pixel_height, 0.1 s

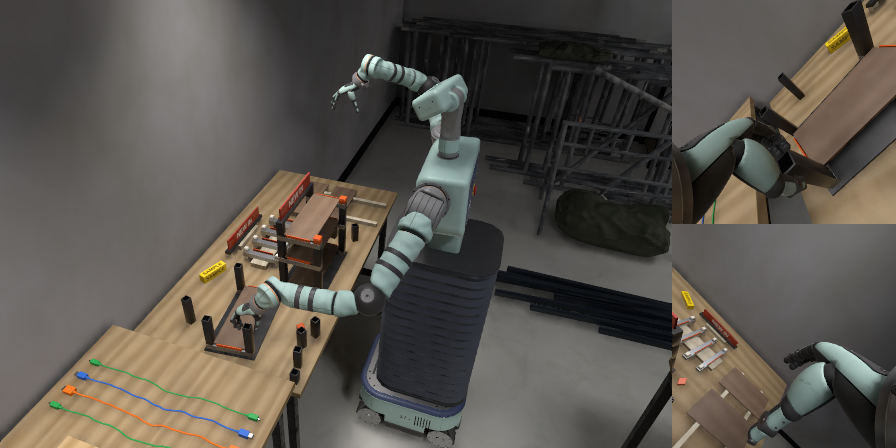R 46 786 1866, 0 100 0, -94 1 33, 81, tips 13 -10 103, 18 89 104, 3 90 105. L -266 1196 1092, 0 100 -4, 98 -1 -22, 38, tips 13 -14 104, 18 -65 105, 3 -65 105. Base. Camera 1336, 1 59 81, 100 -1 0

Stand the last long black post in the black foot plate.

R344108549500500500500 L247317180500502500505t500503500i500497500m500498500 B500500500
